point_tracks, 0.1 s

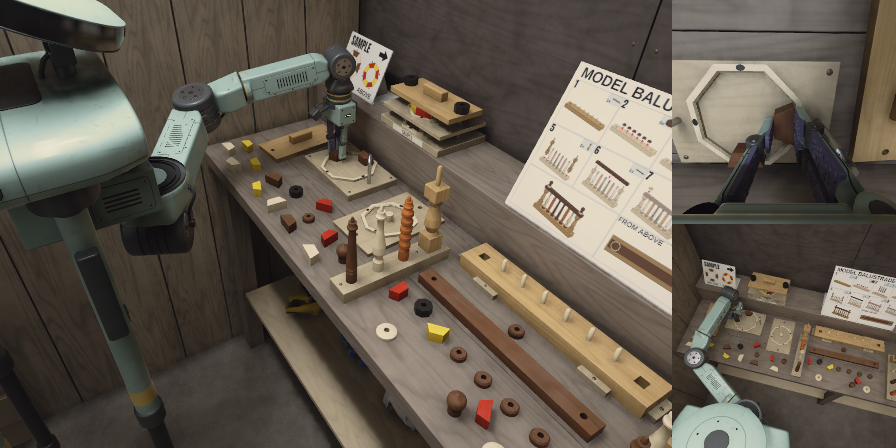R 8 -202 1435, 0 79 61, -52 -53 67, 23. Base. Camera 763, 0 -79 -61
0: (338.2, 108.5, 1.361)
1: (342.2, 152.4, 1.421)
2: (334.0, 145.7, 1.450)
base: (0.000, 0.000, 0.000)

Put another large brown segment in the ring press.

0: (337.9, 108.9, 1.362)
1: (343.4, 154.0, 1.416)
2: (332.3, 144.8, 1.455)
